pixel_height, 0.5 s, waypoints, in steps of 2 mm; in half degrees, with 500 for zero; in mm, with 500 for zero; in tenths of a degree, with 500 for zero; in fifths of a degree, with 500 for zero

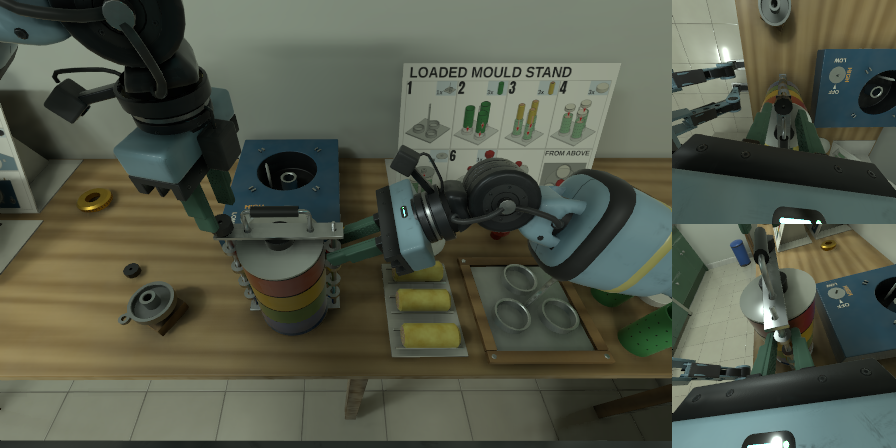R 2 347 247, -86 51 0, -1 -1 100, 21. L -141 264 245, -2 100 1, 22 -1 97, 34. Base. Head 0 50. Camera 1319, 0 77 64, 100 0 0

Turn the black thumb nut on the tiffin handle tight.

R336247486500500500479 L220219517500500500466 E500500
